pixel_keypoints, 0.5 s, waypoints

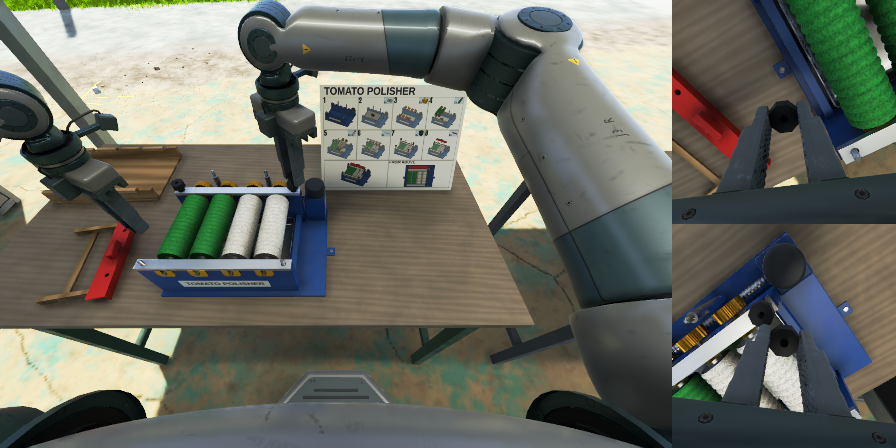R -95 -108 557, 0 61 79, 71 56 -43, 27. L -434 0 533, 0 61 79, 93 30 -23, 27. Base. Head 0 52. Camera 566, 0 -61 -79

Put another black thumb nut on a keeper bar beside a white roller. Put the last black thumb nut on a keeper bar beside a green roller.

R440389398446464395456461435 L239440386300501428279514383 B500500500 E501500
